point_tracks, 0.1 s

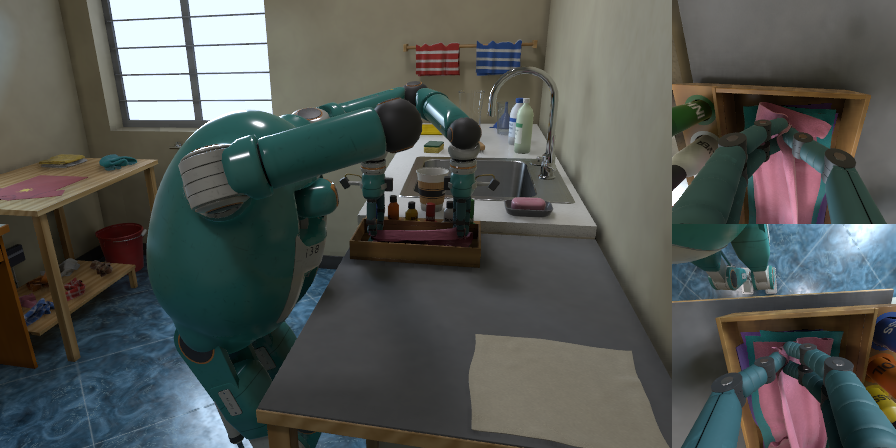R 95 13 1305, 4 93 37, 25 -37 90, 0, tips 0 -7 145, 12 7 148, -12 5 147. L 301 14 1273, 5 93 37, -25 37 -89, 0, tips 0 7 146, 12 -4 147, -12 -5 147. Base. Camera 524, -4 -94 -35
0: (372.6, 181.6, 1.261)
1: (372.5, 229.6, 1.296)
2: (374.0, 226.6, 1.314)
3: (0.000, -0.007, 0.145)
4: (0.012, 0.007, 0.148)
5: (-0.012, 0.005, 0.147)
10: (461.5, 181.2, 1.228)
11: (459.5, 230.3, 1.264)
12: (459.8, 227.2, 1.282)
13: (0.000, 0.007, 0.146)
14: (0.012, -0.004, 0.147)
15: (-0.012, -0.005, 0.147)
base: (0.000, 0.000, 0.000)

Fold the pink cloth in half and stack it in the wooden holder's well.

0: (373.6, 174.0, 1.268)
1: (373.2, 222.2, 1.302)
2: (374.7, 219.4, 1.320)
3: (0.000, 0.015, 0.133)
4: (0.012, -0.011, 0.138)
5: (-0.012, -0.012, 0.138)
10: (462.1, 173.9, 1.227)
11: (460.0, 223.4, 1.262)
12: (460.3, 220.3, 1.280)
13: (0.000, -0.016, 0.133)
14: (0.012, 0.013, 0.138)
15: (-0.012, 0.013, 0.138)
